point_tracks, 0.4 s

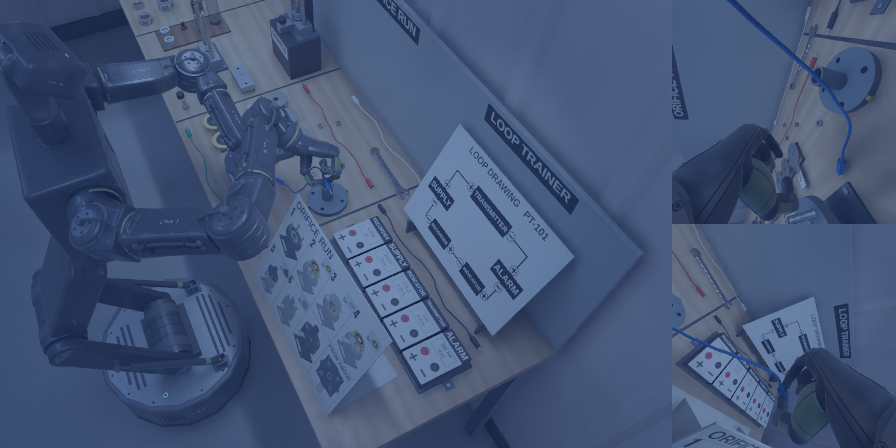R -17 -88 1254, 23 89 40, 91 -34 22, 3, tips 17 32 107, 19 56 108, 7 45 63, -10 43 56, -22 42 50. L -162 -193 1561, -24 -1 97, -89 39 -22, 17, tips 17 -25 107, 17 -69 108, 6 -44 75, -10 -40 66, -21 -39 60. Base. Camera 1294, -1 -57 -82
0: (314.4, 134.4, 1.206)
1: (322.8, 186.1, 1.251)
2: (332.1, 182.8, 1.257)
3: (0.017, 0.032, 0.107)
4: (0.019, 0.056, 0.108)
5: (0.007, 0.045, 0.063)
6: (-0.010, 0.043, 0.056)
7: (-0.022, 0.042, 0.050)
10: (284.4, 149.9, 1.445)
11: (272.1, 157.3, 1.557)
12: (283.9, 152.5, 1.565)
13: (0.017, -0.025, 0.107)
14: (0.017, -0.069, 0.108)
15: (0.006, -0.044, 0.075)
16: (-0.010, -0.040, 0.066)
17: (-0.021, -0.039, 0.060)
base: (0.000, 0.000, 0.000)

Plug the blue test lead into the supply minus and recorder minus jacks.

0: (314.1, 134.1, 1.206)
1: (323.3, 185.6, 1.252)
2: (331.3, 182.8, 1.256)
3: (0.016, 0.036, 0.103)
4: (0.020, 0.046, 0.102)
6: (-0.010, 0.044, 0.055)
10: (285.5, 154.9, 1.447)
11: (273.5, 161.7, 1.560)
12: (285.2, 156.9, 1.568)
13: (0.017, -0.024, 0.107)
